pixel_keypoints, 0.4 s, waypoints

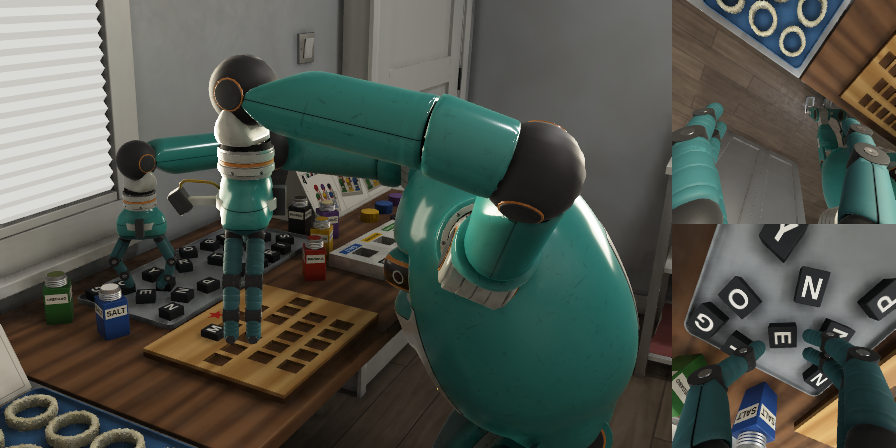R -363 107 1385, -2 95 32, 99 -4 16, 41, tips 0 -29 145, 12 28 146, -12 29 147. L -98 84 821, -2 95 33, -2 -33 95, 126, tips 0 75 145, 12 -74 147, -12 -74 147. Base. Camera 606, 2 -95 -32

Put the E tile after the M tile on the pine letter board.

R306510507296599508325596506t500503500i500497500m500497500 L411458500 B500500500
